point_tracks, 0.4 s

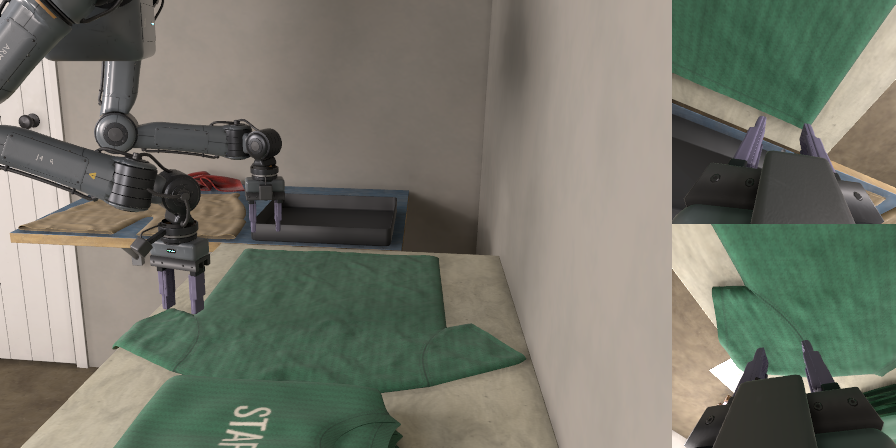R -278 144 1225, 0 96 27, 93 10 -34, 50. L -177 5 1695, -1 96 28, -99 4 -16, 50. Base. Camera 546, 0 -96 -27
0: (178.1, 239.1, 1.193)
1: (165.8, 299.4, 1.237)
2: (198.7, 304.8, 1.213)
10: (263.7, 178.4, 1.662)
11: (250.7, 225.6, 1.689)
12: (278.6, 224.5, 1.700)
base: (0.000, 0.000, 0.000)

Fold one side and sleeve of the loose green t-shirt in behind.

0: (148.1, 248.6, 1.188)
1: (135.3, 309.9, 1.227)
2: (171.0, 313.2, 1.213)
10: (253.7, 187.2, 1.666)
11: (241.3, 233.2, 1.702)
12: (268.7, 234.0, 1.697)
